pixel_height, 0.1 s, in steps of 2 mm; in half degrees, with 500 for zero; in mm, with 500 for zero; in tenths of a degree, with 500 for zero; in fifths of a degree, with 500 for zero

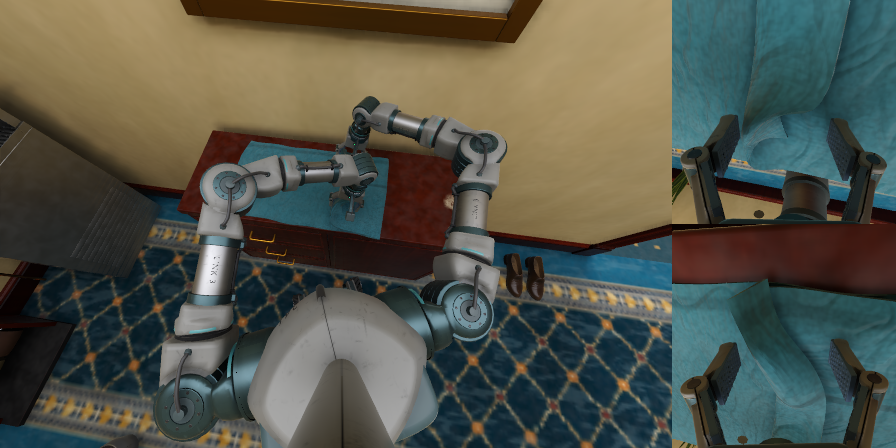R 49 698 548, -19 98 3, 97 19 -14, 78. L 27 699 349, -18 98 2, 97 19 -15, 77. Base. Head -16 68. Camera 1579, 0 93 37, 100 0 0

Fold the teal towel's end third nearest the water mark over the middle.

R347159435500500500500 L342206435501500500500 B500500500
